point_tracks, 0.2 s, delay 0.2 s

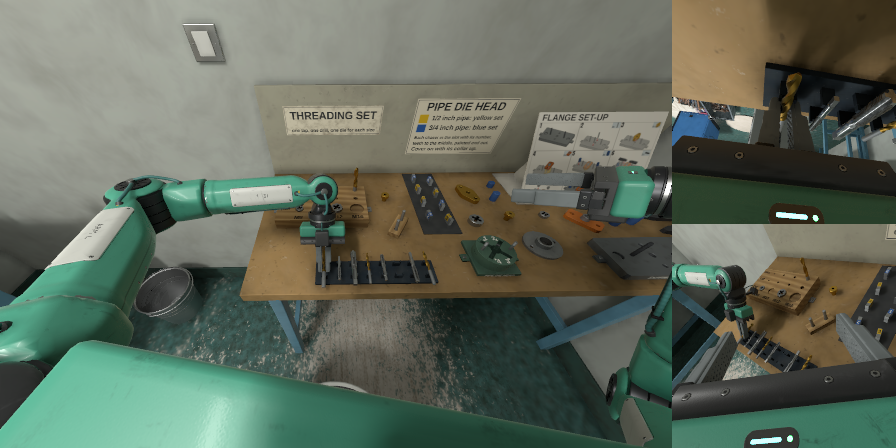R 334 -65 388, -68 -16 71, 72 -34 61, 110. L -32 114 601, 1 96 29, 100 -2 0, 9. Base. Head 9 47. Camera 1412, 0 -68 -73
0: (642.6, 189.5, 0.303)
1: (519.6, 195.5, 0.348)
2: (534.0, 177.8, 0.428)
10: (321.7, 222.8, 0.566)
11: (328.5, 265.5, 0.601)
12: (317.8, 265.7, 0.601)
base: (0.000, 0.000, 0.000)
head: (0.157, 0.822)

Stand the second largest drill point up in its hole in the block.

0: (642.7, 189.5, 0.303)
1: (519.6, 195.6, 0.348)
2: (534.1, 177.7, 0.428)
10: (320.5, 213.7, 0.541)
11: (326.9, 257.4, 0.583)
12: (319.3, 257.5, 0.584)
